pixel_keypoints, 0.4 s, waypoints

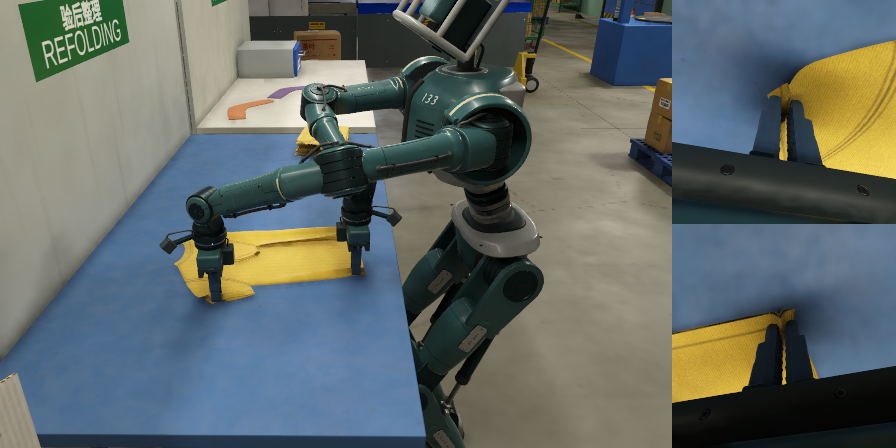R 46 101 1316, 0 90 44, 8 44 -90, 5. L -256 149 1221, 1 90 44, -10 -44 90, 8. Base. Camera 1477, -1 -90 -43

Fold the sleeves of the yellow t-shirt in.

R519494505518561502519567507 L375530506381599503380607508 B499500500
